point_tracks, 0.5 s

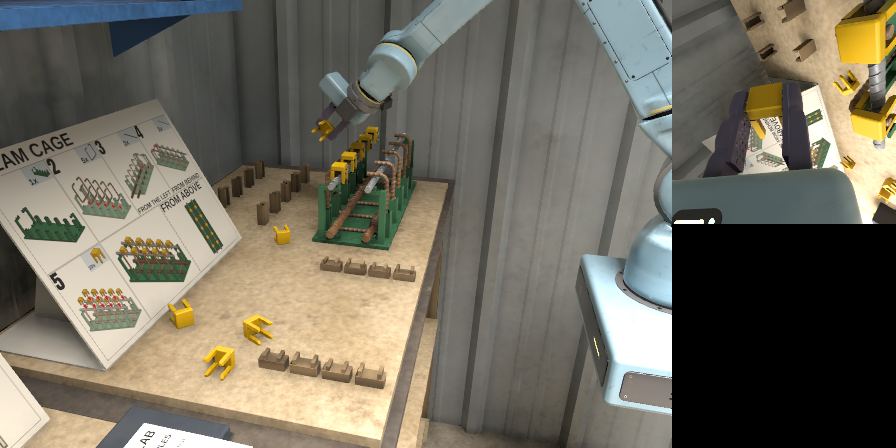R -7 -180 1094, -59 55 59, 65 76 -5, 25. Base. Camera 468, 0 -92 -39
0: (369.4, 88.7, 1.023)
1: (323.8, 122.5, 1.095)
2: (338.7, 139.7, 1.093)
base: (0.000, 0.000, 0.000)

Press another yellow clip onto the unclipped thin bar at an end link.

0: (413.3, 110.9, 1.000)
1: (354.1, 132.9, 1.052)
2: (360.1, 139.3, 1.066)
